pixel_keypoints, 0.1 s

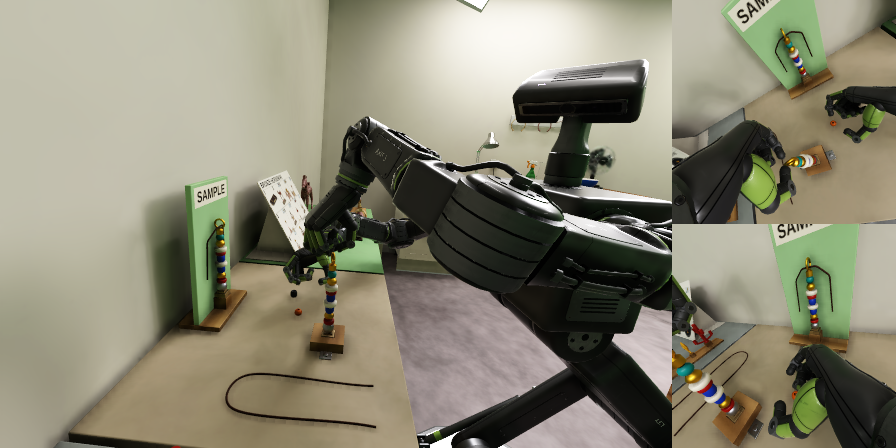R -62 146 716, 7 82 -57, -99 -3 -15, 25, tips 16 19 107, 16 75 108, 6 44 74, -10 40 66, -22 39 60. L -4 62 587, 20 93 30, 97 -24 8, 4, tips 18 -33 105, 18 -59 107, 6 -44 73, -10 -40 65, -21 -39 59. Base. Camera 408, 6 -96 -26

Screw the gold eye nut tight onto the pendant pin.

R472526500483591501461592499t500500500i500501500m500500500r500500500l500500500 L484457501504544501490550500t500499500i499498501m500500501r500500501l500500501 B500500500
